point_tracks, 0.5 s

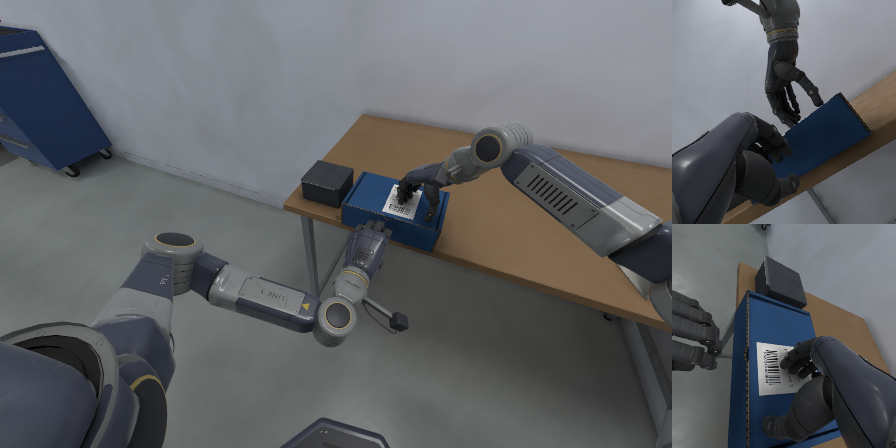R 190 -39 625, 1 71 70, -58 -57 58, 64, tips 15 7 124, 21 86 126, 4 86 125, -13 87 122, -27 89 109. L 107 46 611, 33 -8 94, -26 95 17, 23, tips 15 -28 124, 21 -65 125, 4 -66 125, -13 -66 121, -28 -68 109. Base. Head 13 45. Camera 1309, 0 -70 -71
0: (425.8, 163.3, 0.540)
1: (427.8, 216.6, 0.601)
2: (401.4, 197.9, 0.649)
3: (0.015, 0.007, 0.124)
4: (0.021, 0.086, 0.126)
5: (0.004, 0.086, 0.125)
6: (-0.013, 0.087, 0.122)
7: (-0.027, 0.089, 0.109)
10: (370.3, 252.1, 0.498)
11: (378.0, 251.1, 0.614)
12: (383.3, 234.0, 0.607)
13: (0.015, -0.028, 0.124)
14: (0.021, -0.065, 0.125)
15: (0.004, -0.066, 0.125)
16: (-0.013, -0.066, 0.121)
17: (-0.028, -0.068, 0.109)
base: (0.000, 0.000, 0.000)
head: (0.234, 0.792)

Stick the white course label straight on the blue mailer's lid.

0: (424.0, 167.5, 0.519)
1: (427.3, 222.9, 0.577)
2: (399.4, 203.4, 0.627)
3: (0.015, 0.008, 0.124)
4: (0.021, 0.087, 0.126)
5: (0.004, 0.088, 0.125)
10: (370.4, 252.0, 0.498)
11: (378.0, 251.1, 0.615)
12: (383.3, 233.7, 0.607)
14: (0.021, -0.065, 0.126)
17: (-0.028, -0.069, 0.109)
head: (0.232, 0.792)
